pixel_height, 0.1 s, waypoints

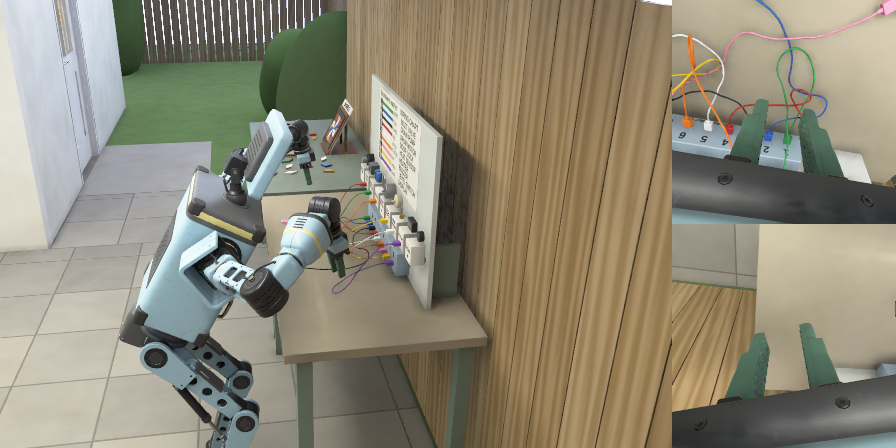R 8 908 1705, 19 98 11, -50 0 87, 30. L -106 907 2462, 20 98 3, -14 0 99, 30. Base. Camera 1160, 0 41 91, 100 0 0

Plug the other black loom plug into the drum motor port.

R337269252 L308179254500500500500 B504443500
